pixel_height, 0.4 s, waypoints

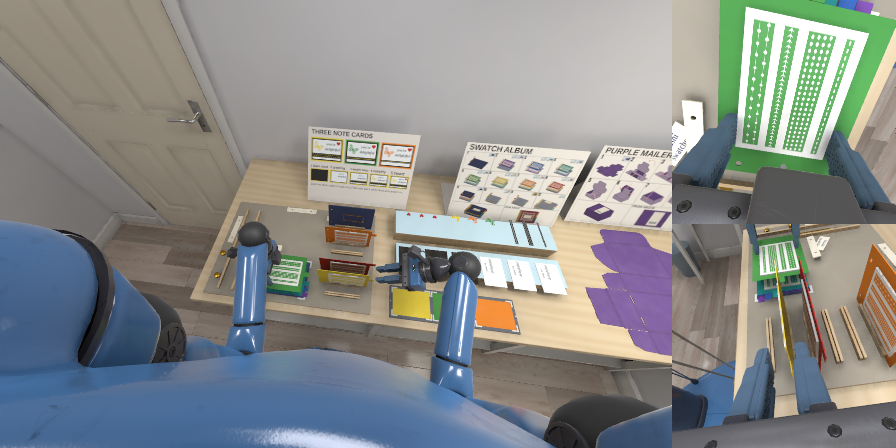R 134 702 273, -81 57 13, 13 -4 99, 22. L -216 788 327, 0 100 0, -13 0 -99, 87. Base. Head 11 57. Camera 860, 0 84 54, 100 0 0

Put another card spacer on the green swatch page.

R380275149500500500500 L271268073500500500483 B500500500 E500500
